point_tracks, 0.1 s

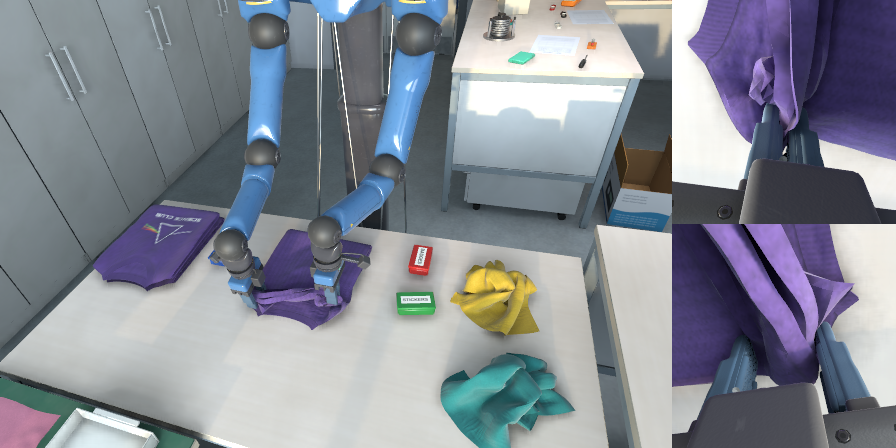R -219 196 1209, 14 66 74, -30 74 -60, 47. L -7 190 1146, 9 77 63, 31 -62 72, 8. Base. Camera 1713, -8 -77 -63
0: (242.5, 269.1, 1.120)
1: (260.2, 284.3, 1.229)
2: (250.1, 304.9, 1.188)
10: (327.8, 263.1, 1.070)
11: (333.9, 292.0, 1.156)
12: (330.5, 300.1, 1.136)
base: (0.000, 0.000, 0.000)

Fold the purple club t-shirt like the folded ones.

0: (243.1, 270.6, 1.124)
1: (260.5, 285.4, 1.233)
2: (251.4, 304.9, 1.196)
10: (327.6, 263.4, 1.070)
11: (333.6, 292.8, 1.155)
12: (330.6, 299.9, 1.137)
